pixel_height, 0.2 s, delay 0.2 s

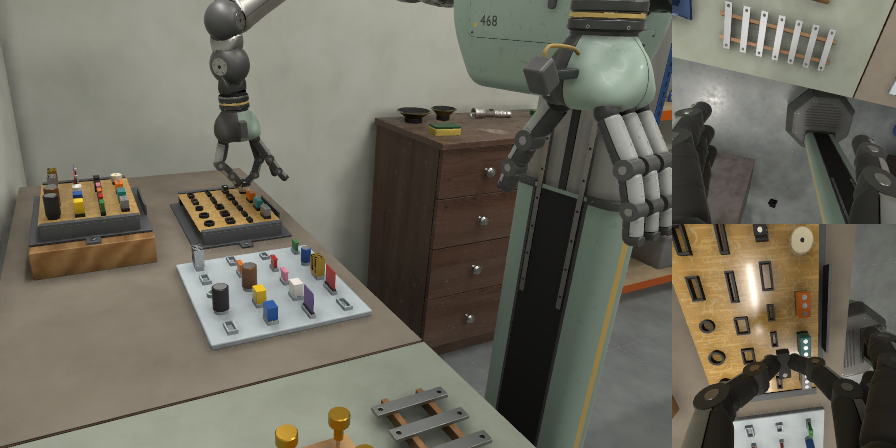R -185 344 1110, 7 100 4, 91 -8 41, 4, tips 0 -12 144, 23 78 145, 0 10 146, -23 84 143. L 228 161 492, 1 100 -1, -55 1 84, 126, tips 0 76 145, 23 -74 147, 0 -74 147, -23 -74 147. Base. Camera 433, 1 37 93, 100 -3 0

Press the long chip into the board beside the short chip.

R229179066501500501496t500531480i500500500m500452461r500505496 L571197273 B500500500
